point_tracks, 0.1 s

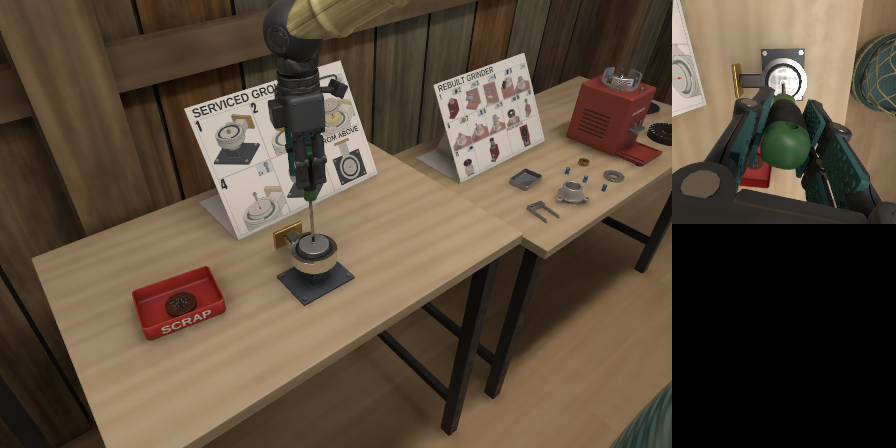R -49 -93 842, 4 78 62, 33 58 -75, 31. Camera 704, -2 -79 -62
0: (299.8, 102.8, 0.767)
1: (301.8, 161.3, 0.860)
2: (310.4, 176.1, 0.823)

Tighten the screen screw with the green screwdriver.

0: (299.7, 103.8, 0.772)
1: (308.9, 163.5, 0.861)
2: (304.2, 176.3, 0.828)
